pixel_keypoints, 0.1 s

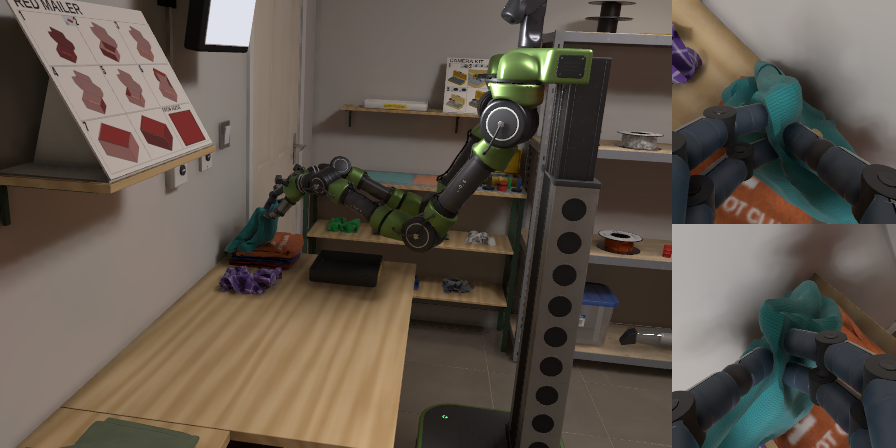R -198 -74 2078, -75 60 29, 59 39 71, 3, tips 0 -14 145, 12 8 145, -12 5 147. L -218 -42 1960, -74 60 29, -29 -68 67, 3, tips 0 8 145, 12 -17 145, -12 -8 147. Base. Camera 678, 4 -96 -27

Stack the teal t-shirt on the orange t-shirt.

R472443502444473503447475500t500510496i500496498m500491496 L464455502435485499437490503t500490496i500503499m500511495 B500500500
